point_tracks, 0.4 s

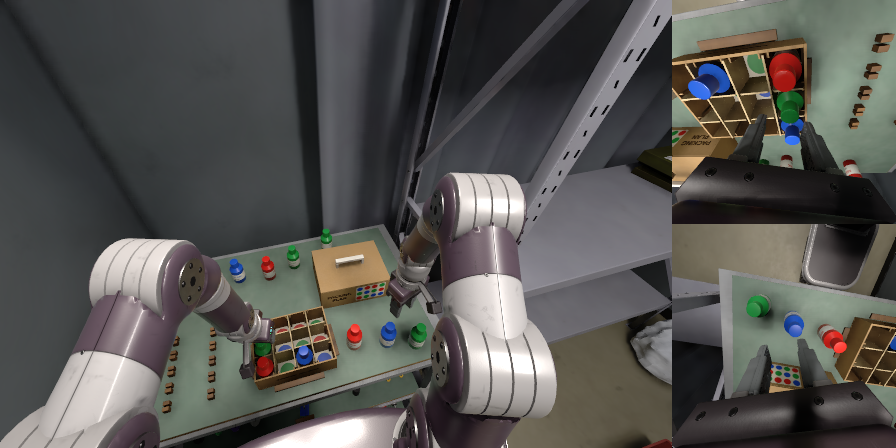R 175 220 758, 0 72 69, -81 40 -42, 38. L -198 299 754, 1 50 86, -100 -3 3, 48. Base. Camera 882, 0 -73 -69
0: (408.5, 279.1, 0.675)
1: (408.3, 300.1, 0.770)
2: (392.7, 311.5, 0.746)
10: (247.7, 327.5, 0.651)
11: (247.4, 335.6, 0.755)
12: (272.9, 336.5, 0.754)
base: (0.000, 0.000, 0.000)

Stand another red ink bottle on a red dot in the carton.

0: (408.4, 279.0, 0.676)
1: (408.3, 300.0, 0.771)
2: (392.7, 311.4, 0.747)
10: (250.3, 289.8, 0.720)
11: (249.3, 301.3, 0.825)
12: (272.8, 301.2, 0.825)
